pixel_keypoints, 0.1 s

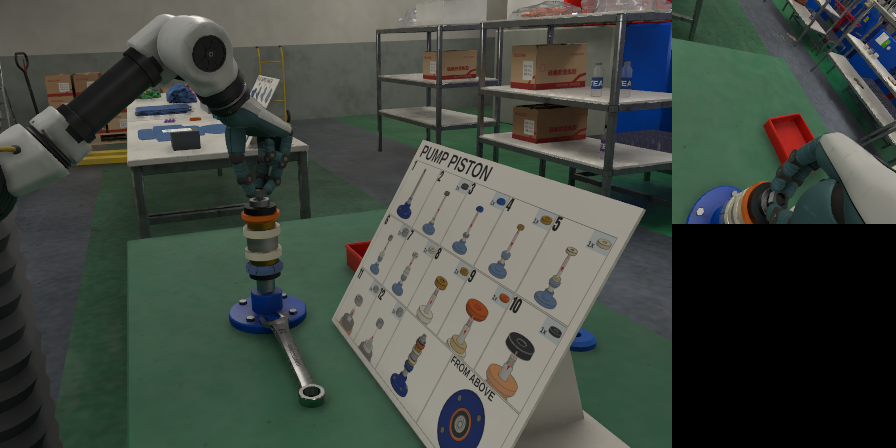R -115 -55 901, 3 96 28, 60 -24 77, 11, tips 16 34 124, 23 59 124, 7 61 125, -10 41 58, -22 41 52. Base. Camera 1209, -4 -96 -29

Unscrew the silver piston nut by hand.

R416319499418446503424440497t499516495i499494498m499493497r500501499l500500499 B500500500
